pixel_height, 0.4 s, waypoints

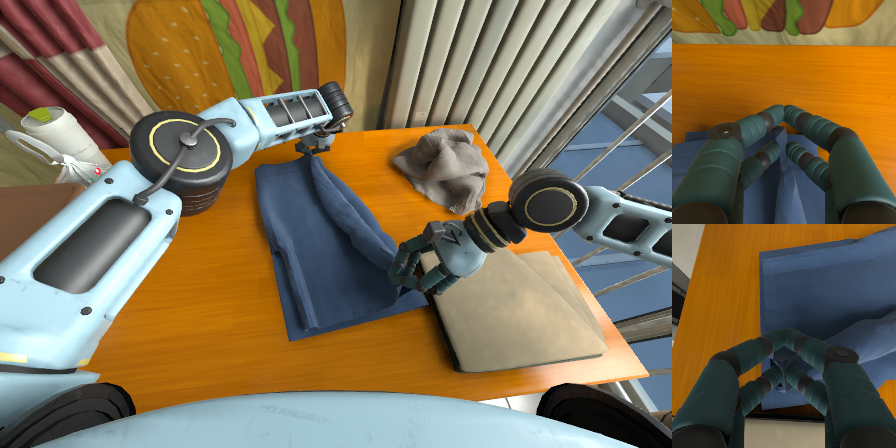R 116 405 172, -61 78 -12, -19 0 98, 0, tips 19 -5 131, 19 5 132, -19 7 129, -19 -7 129. L -74 445 577, -30 80 52, 95 19 25, 0, tips 19 5 131, 19 -5 132, -19 -8 130, -19 8 129. Base. Head 0 55. Camera 509, 0 82 57, 100 0 0

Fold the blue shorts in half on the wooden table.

R409284057498499506500t500524485i500464473m500471481r500529480 L311148049501498509500t500477485i500535474m500531479r500471481 B500500500 E499500
